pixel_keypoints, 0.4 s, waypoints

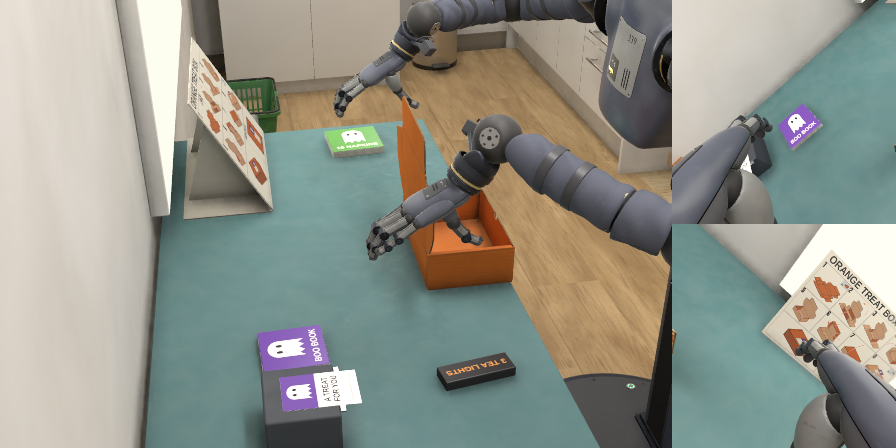R 90 -236 1963, 4 87 50, -98 12 -14, 96, tips 15 -36 107, 21 130 107, 4 130 108, -13 131 105, -31 125 84. L 140 44 1443, 4 87 50, 100 -7 4, 96, tips 15 37 106, 21 -129 107, 4 -130 108, -13 -131 104, -30 -123 86. Base. Camera 952, -4 -87 -50

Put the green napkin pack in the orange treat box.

R536263516562336515510345516t500505505i500495505m500495505r500495505l502496505 L585440500622537500550544500t500500500i500499501m500500500r500500500l500499498
